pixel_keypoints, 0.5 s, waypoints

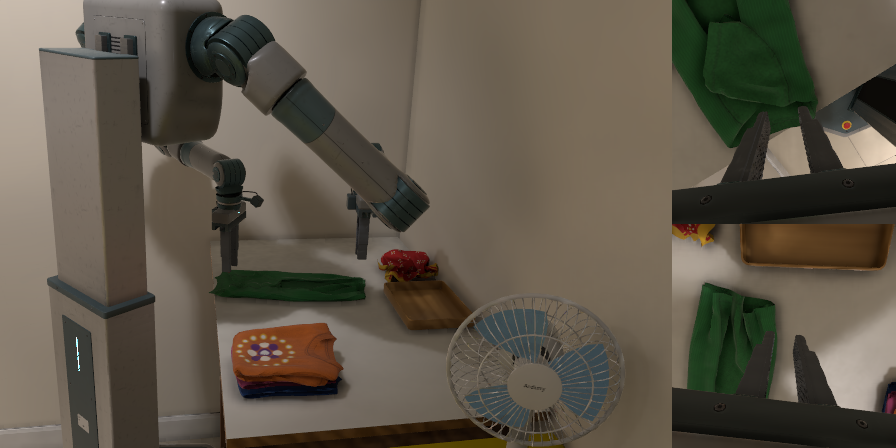R 66 75 1711, -5 95 32, 10 32 -94, 24. L -291 111 1772, -5 95 32, -23 30 -93, 36. Base. Camera 1539, 5 -95 -32

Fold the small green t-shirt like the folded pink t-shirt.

R527476500 L394485497390553497397542497
